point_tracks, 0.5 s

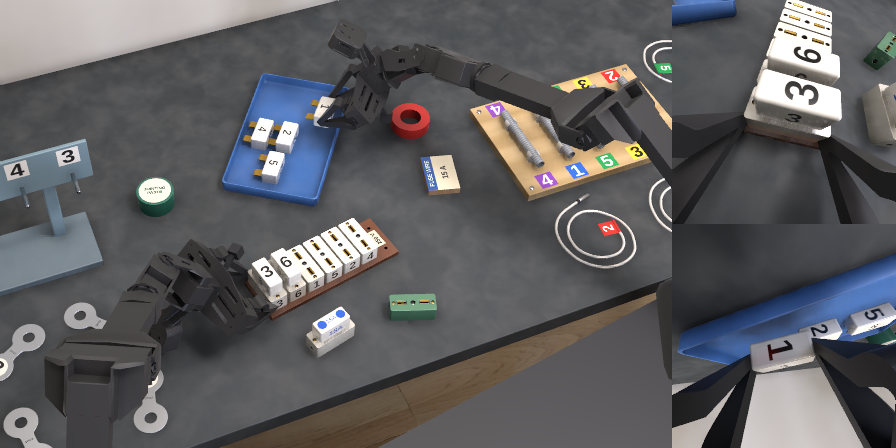R -14 -181 1772, -73 31 61, -26 71 -66, 49. L -111 98 1579, 55 16 82, 56 66 -51, 65. Camera 1309, 3 -63 -78
0: (383.1, 79.0, 1.698)
1: (331.5, 94.5, 1.795)
2: (320.1, 122.5, 1.749)
10: (200.9, 282.4, 1.481)
11: (272.3, 313.5, 1.557)
12: (240.9, 272.1, 1.600)

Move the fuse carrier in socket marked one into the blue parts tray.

0: (382.7, 83.2, 1.729)
1: (330.9, 97.8, 1.822)
2: (322.6, 123.4, 1.786)
10: (200.9, 282.5, 1.481)
11: (271.2, 312.0, 1.559)
12: (242.0, 273.6, 1.599)
